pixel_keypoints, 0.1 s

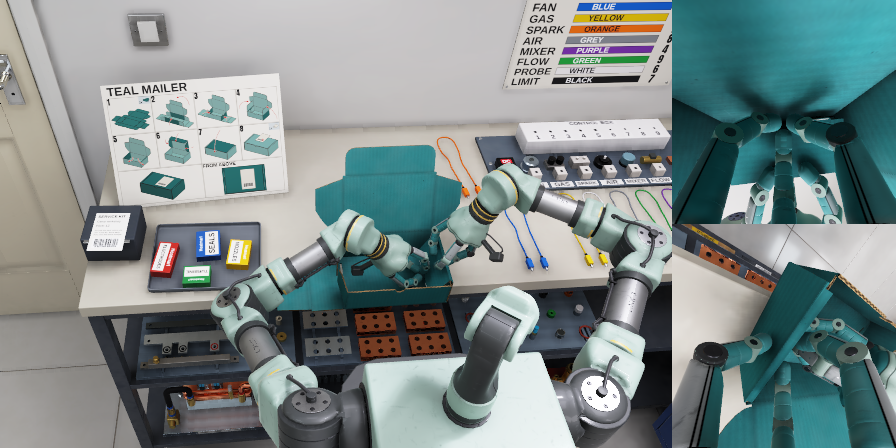R 235 76 1437, -45 64 62, -88 -23 -41, 28, tips 0 -23 147, 19 9 146, -19 9 147. L 188 109 1464, 65 39 65, -47 -46 75, 7, tips 0 11 147, 10 -6 147, -9 -6 146. Base. Camera 1977, 4 -68 -73

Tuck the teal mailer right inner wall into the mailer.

R640499502610551497596544497t500503499i500501501m500502500 L551542501577565503586576500t500500500i500500500m498499500 B500500500
